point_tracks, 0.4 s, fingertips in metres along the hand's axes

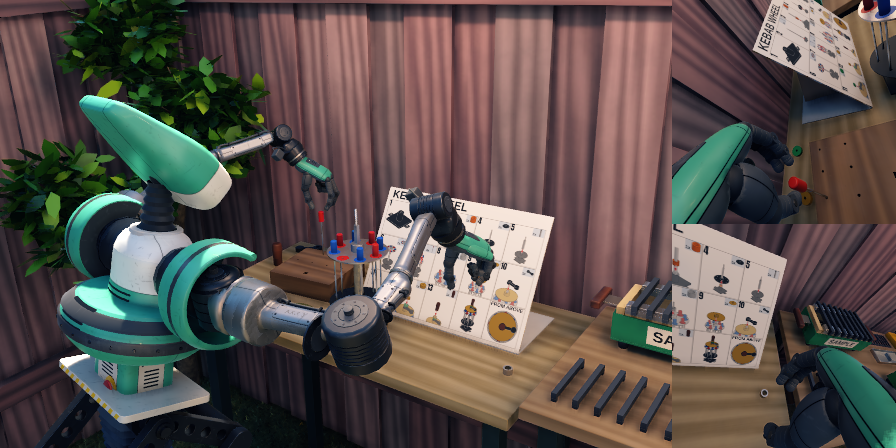R 261 114 1477, -2 87 50, 92 -17 34, 45, tips 15 17 124, 24 76 125, 7 77 125, -10 40 66, -21 39 60. L -46 -54 2044, 5 93 36, -98 -2 19, 29, tips 15 -25 124, 24 -69 125, 6 -69 125, -10 -40 66, -22 -39 59. Base. Camera 888, -5 -93 -36
0: (470.4, 228.2, 1.418)
1: (449.7, 282.4, 1.466)
2: (477.4, 276.1, 1.488)
3 thumb: (0.015, 0.017, 0.124)
4 index: (0.024, 0.076, 0.125)
5 middle: (0.007, 0.077, 0.125)
6 ring: (-0.010, 0.040, 0.066)
7 little: (-0.021, 0.039, 0.060)
10: (316.2, 162.6, 2.001)
11: (310.1, 203.6, 2.049)
12: (327.3, 203.9, 2.039)
13 thumb: (0.015, -0.025, 0.124)
14 index: (0.024, -0.069, 0.125)
15 middle: (0.006, -0.069, 0.125)
16 ring: (-0.010, -0.040, 0.066)
17 little: (-0.022, -0.039, 0.059)
base: (0.000, 0.000, 0.000)

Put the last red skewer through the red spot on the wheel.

0: (470.5, 228.3, 1.418)
1: (449.9, 282.5, 1.467)
2: (477.3, 276.2, 1.489)
3 thumb: (0.015, 0.016, 0.124)
4 index: (0.024, 0.076, 0.126)
10: (316.7, 170.8, 2.011)
11: (312.5, 211.4, 2.057)
12: (325.8, 211.6, 2.050)
13 thumb: (0.015, -0.030, 0.124)
14 index: (0.024, -0.063, 0.125)
15 middle: (0.006, -0.063, 0.125)
17 little: (-0.021, -0.040, 0.059)
